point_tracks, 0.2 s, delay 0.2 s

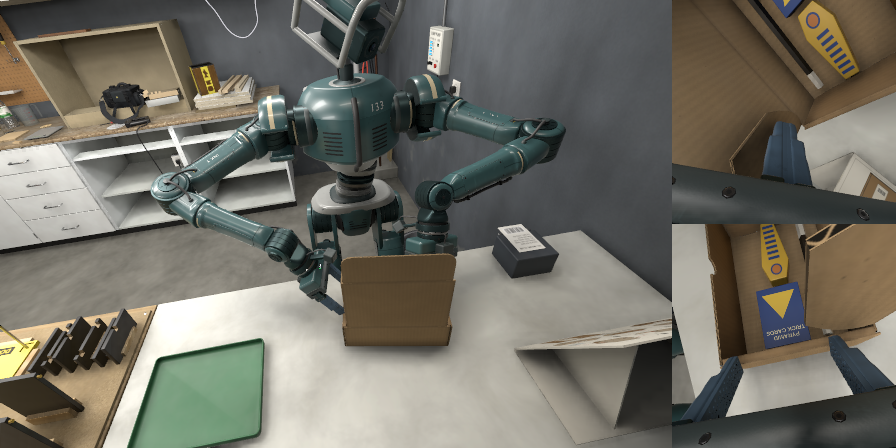R 12 179 789, 65 63 44, -7 62 -78, 89. L 208 146 682, 2 98 19, 87 -11 49, 0. Base. Camera 711, -10 -79 -61
0: (307.8, 266.3, 0.736)
1: (341.0, 276.8, 0.831)
2: (338.6, 310.7, 0.746)
10: (431.1, 236.1, 0.659)
11: (432.4, 287.9, 0.687)
12: (425.9, 289.9, 0.677)
base: (0.000, 0.000, 0.000)

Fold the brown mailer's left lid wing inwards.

0: (309.2, 269.8, 0.746)
1: (340.8, 280.8, 0.842)
2: (338.5, 314.4, 0.756)
10: (422.1, 250.5, 0.625)
11: (426.3, 303.5, 0.655)
12: (419.2, 306.2, 0.646)
